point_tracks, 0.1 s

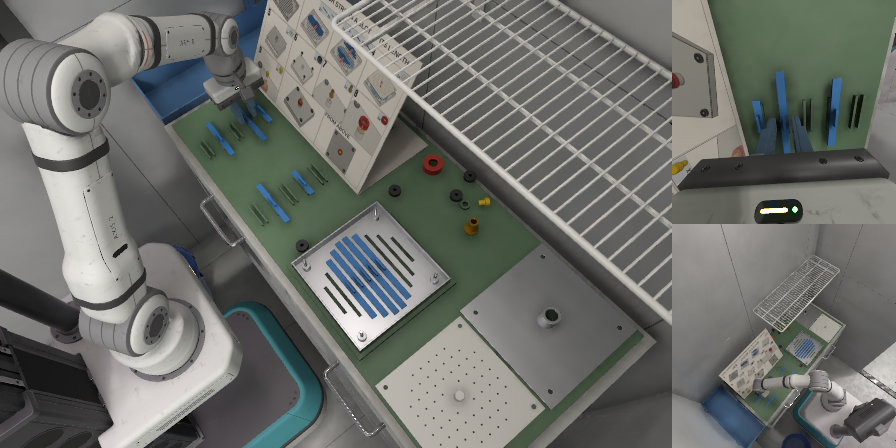R -201 -245 1067, 8 44 89, -79 57 -21, 22. Base. Camera 868, -9 -45 -89
0: (230.0, 74.2, 0.960)
1: (252.7, 108.2, 1.072)
2: (237.2, 117.9, 1.063)
base: (0.000, 0.000, 0.000)

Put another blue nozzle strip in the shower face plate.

0: (231.2, 77.2, 0.968)
1: (253.7, 110.6, 1.079)
2: (238.2, 120.3, 1.071)
